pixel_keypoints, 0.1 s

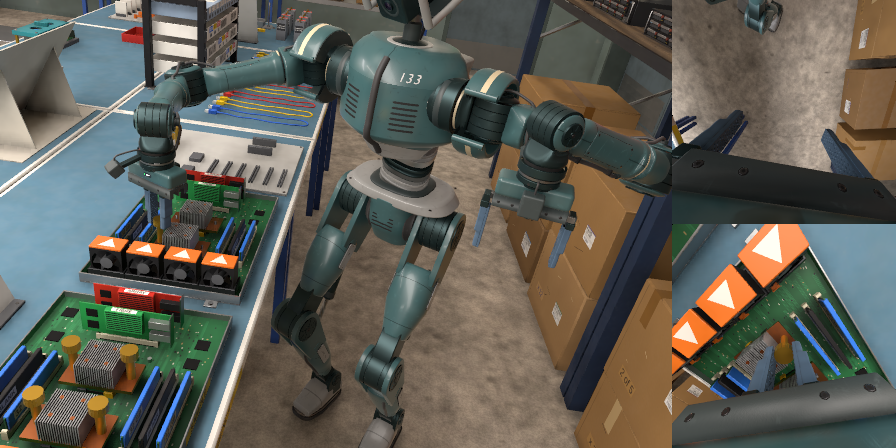R -351 -9 1136, -12 86 50, -85 -35 40, 24. L 288 39 919, -12 85 51, 93 27 -24, 110. Base. Camera 679, 12 -86 -50

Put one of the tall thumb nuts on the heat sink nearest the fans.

R321411500326496502322489499 L699435500
